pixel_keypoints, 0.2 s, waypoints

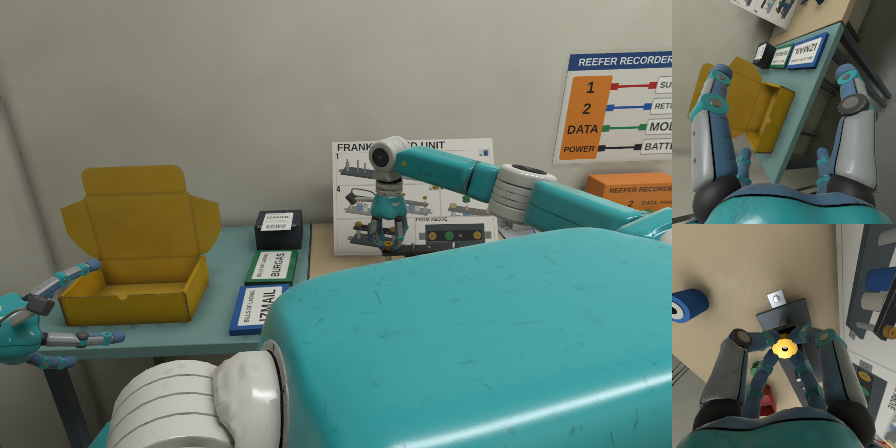R 122 47 1032, 4 92 39, 89 -21 41, 20, tips 0 -16 122, 18 0 122, 0 17 122, -16 0 122. L -355 126 617, 39 -1 92, 87 33 -36, 126, tips 0 73 123, 73 0 123, 0 -73 123, -73 0 123. Base. Camera 532, -3 -92 -40

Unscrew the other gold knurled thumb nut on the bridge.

R552454502549529501554523503t500513493i483501491m499480488r518500490 L151664501 B500500500
